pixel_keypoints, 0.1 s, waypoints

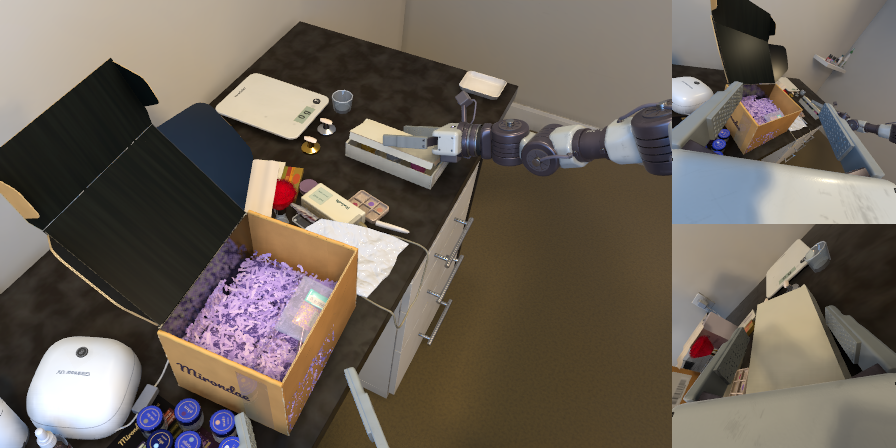R 133 -184 1265, -89 -12 44, 46 -28 84, 104. L -35 178 594, -31 -67 68, 93 -37 5, 104. Camera 890, 0 -66 -75

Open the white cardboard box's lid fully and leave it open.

R617363490550381501574358496 L501903501521733500404806500
